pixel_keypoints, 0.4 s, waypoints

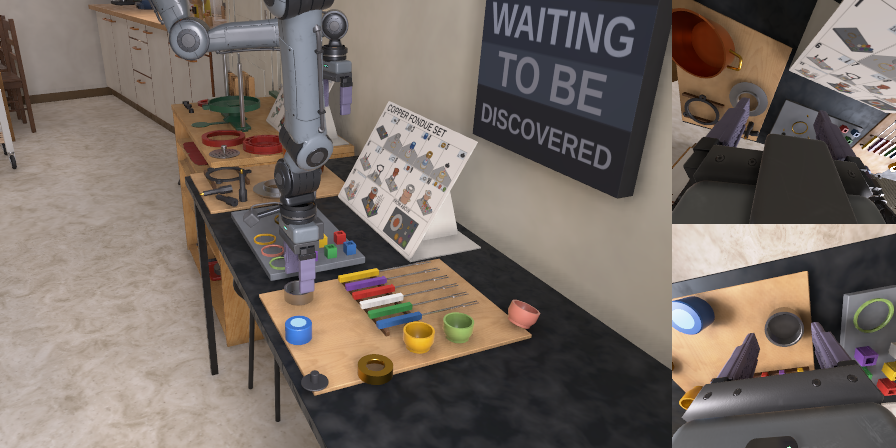R -72 102 1173, -1 91 41, -38 -38 84, 74. L -5 -315 1603, -1 91 41, 56 34 -75, 94. Base. Camera 633, 1 -91 -41

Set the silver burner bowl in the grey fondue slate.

R461513510468608520457583502 L497255500 B500500500
